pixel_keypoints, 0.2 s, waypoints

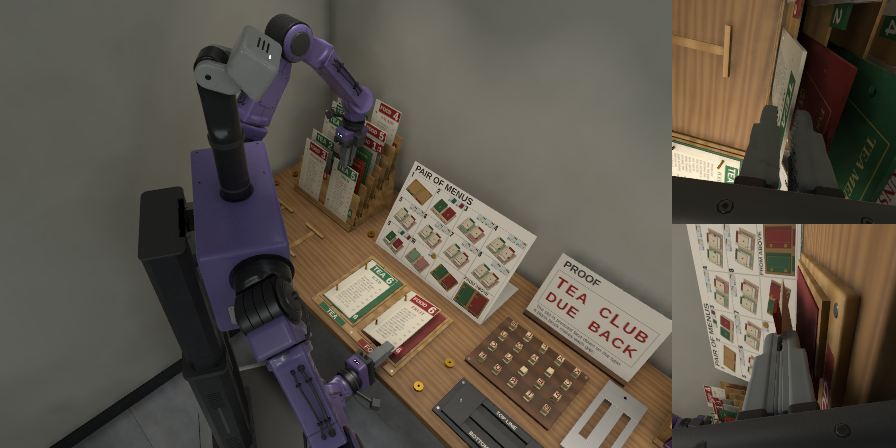R 137 330 1274, 75 -48 46, 12 78 61, 2. L 32 -199 1530, -14 77 62, 74 -33 59, 13. Base. Camera 1177, 0 -70 -72

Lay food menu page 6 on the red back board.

R518725500550681502551685498 L514363508 B500500500
